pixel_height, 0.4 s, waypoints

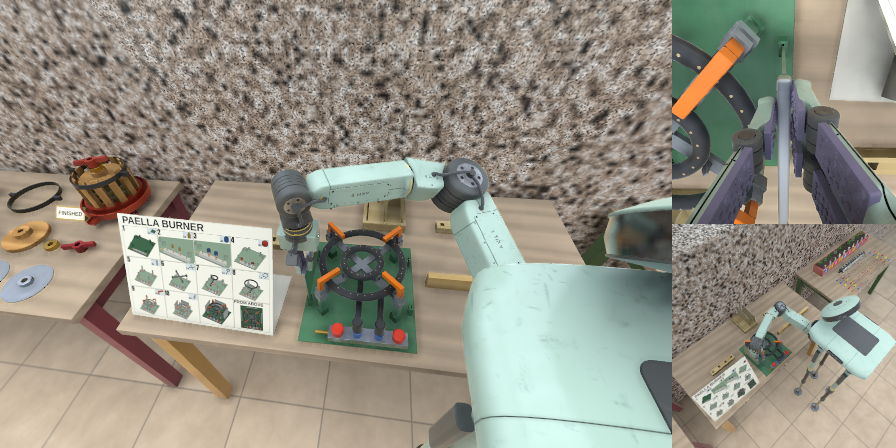R -96 609 451, 0 100 7, -99 -1 12, 10. Base. Camera 785, -2 72 70, 100 3 0

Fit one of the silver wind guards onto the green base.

R305266163496500501490
